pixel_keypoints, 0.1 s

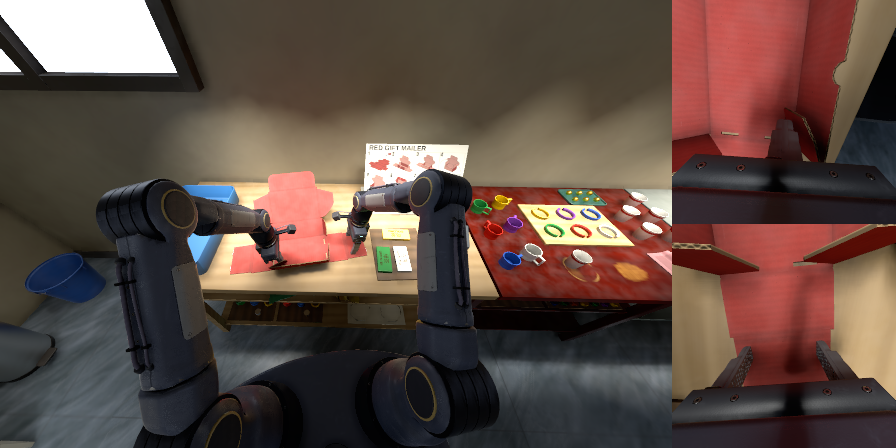R 61 74 902, -17 67 72, -16 -74 65, 83. L -205 128 818, 13 61 78, 17 76 -62, 0. Base. Head -9 49. Camera 742, 0 -66 -75

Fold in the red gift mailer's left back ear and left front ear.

R521500510517544509511514508 L434528503447560494446550504
